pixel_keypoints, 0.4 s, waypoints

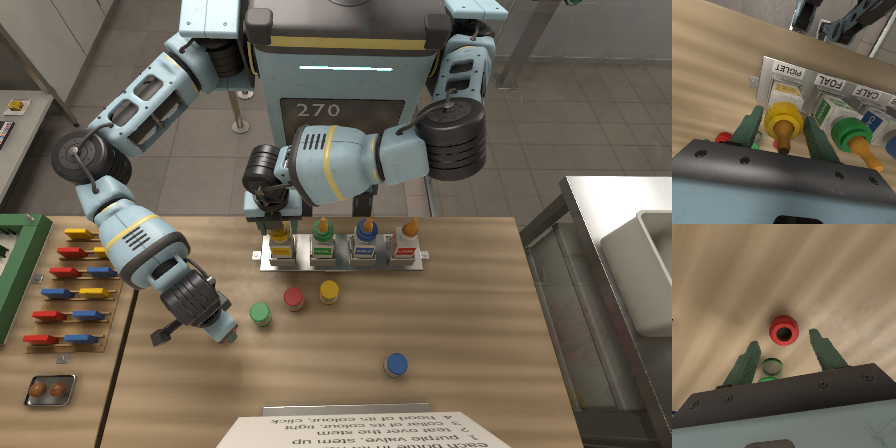R -255 223 781, -5 48 87, -78 -57 27, 68. L -128 11 803, -3 49 87, 100 -4 6, 57. Base. Camera 863, 4 -48 -88

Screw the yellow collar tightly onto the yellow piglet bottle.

R369628500397670500370631500 L436462500456506499429507501
